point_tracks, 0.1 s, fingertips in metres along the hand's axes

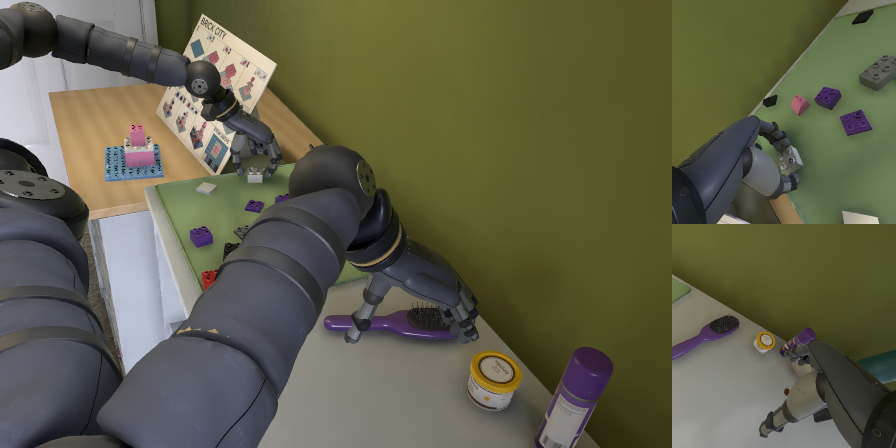R 76 113 637, -9 82 56, 96 -9 28, 96, tips 15 -12 123, 21 106 124, 4 106 125, -13 107 122, -28 104 102. L -176 -117 1252, -9 83 56, -99 0 -16, 42, tips 15 -18 124, 23 -75 125, 6 -75 125, -10 -40 67, -22 -39 59. Base. Camera 1492, 9 -83 -56
0: (422.1, 237.0, 0.570)
1: (353.8, 332.4, 0.621)
2: (451.0, 318.0, 0.653)
3 thumb: (0.015, -0.012, 0.123)
4 index: (0.021, 0.106, 0.124)
5 middle: (0.004, 0.106, 0.125)
6 ring: (-0.013, 0.107, 0.122)
7 little: (-0.028, 0.104, 0.102)
10: (254.1, 118.0, 1.185)
11: (239.2, 169.1, 1.247)
12: (268.1, 169.5, 1.257)
13 thumb: (0.015, -0.018, 0.124)
14 index: (0.023, -0.075, 0.125)
15 middle: (0.006, -0.075, 0.125)
16 ring: (-0.010, -0.040, 0.067)
17 little: (-0.022, -0.039, 0.059)
base: (0.000, 0.000, 0.000)

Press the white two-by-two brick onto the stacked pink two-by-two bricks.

0: (422.1, 237.2, 0.569)
1: (353.8, 332.6, 0.621)
2: (451.0, 318.2, 0.653)
10: (254.1, 117.9, 1.185)
11: (241.3, 169.0, 1.248)
12: (265.9, 169.3, 1.256)
13 thumb: (0.015, -0.023, 0.124)
14 index: (0.023, -0.070, 0.125)
15 middle: (0.006, -0.072, 0.125)
16 ring: (-0.010, -0.040, 0.066)
17 little: (-0.021, -0.039, 0.059)
